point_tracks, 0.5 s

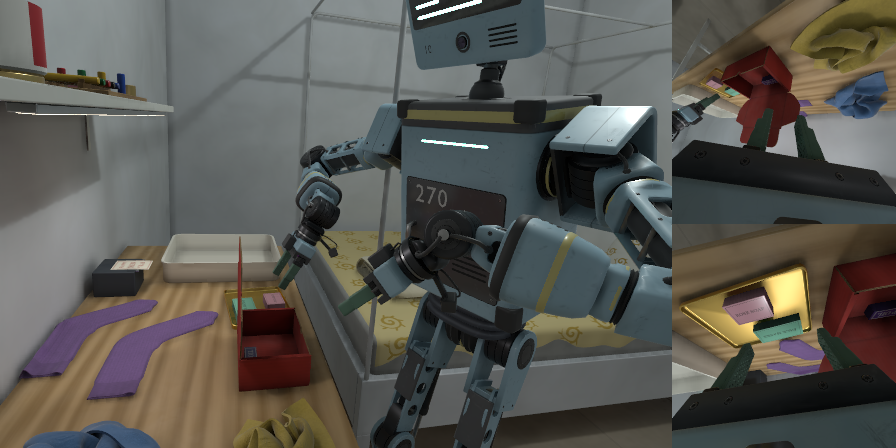R -149 143 1096, -55 83 6, 29 26 -92, 89. L 28 131 678, -68 56 47, -46 18 -87, 32. Base. Camera 523, 7 -97 -24
0: (303.8, 239.2, 1.089)
1: (276.4, 269.0, 1.146)
2: (283.1, 284.2, 1.046)
10: (406.5, 264.9, 0.621)
11: (344.7, 307.3, 0.655)
12: (357.9, 296.6, 0.700)
base: (0.000, 0.000, 0.000)

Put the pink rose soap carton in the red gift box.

0: (302.0, 239.2, 1.153)
1: (275.4, 267.7, 1.207)
2: (283.4, 282.0, 1.108)
10: (406.5, 265.0, 0.621)
11: (344.6, 307.5, 0.655)
12: (357.9, 296.8, 0.700)
